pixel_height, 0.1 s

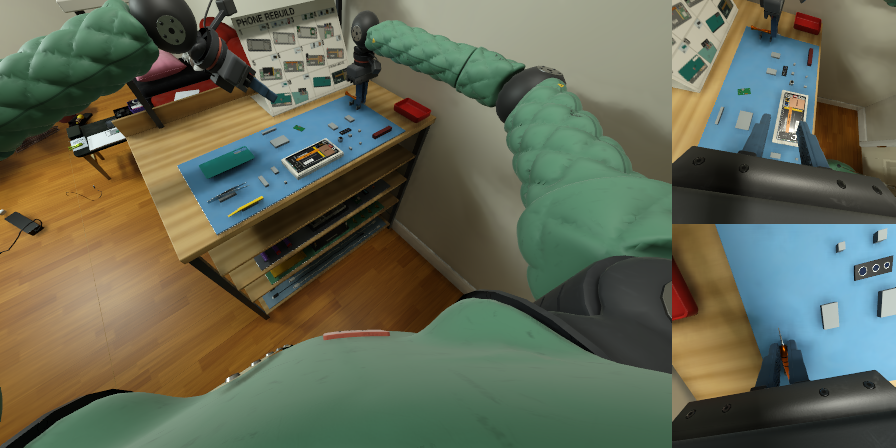R 97 455 869, 3 100 -4, -79 0 -62, 12. L -167 277 564, 53 74 41, 62 0 -79, 37. Base. Camera 504, 0 84 55, 100 0 0

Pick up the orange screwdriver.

R359094069501495503489 L266091227500500500500 B500500500
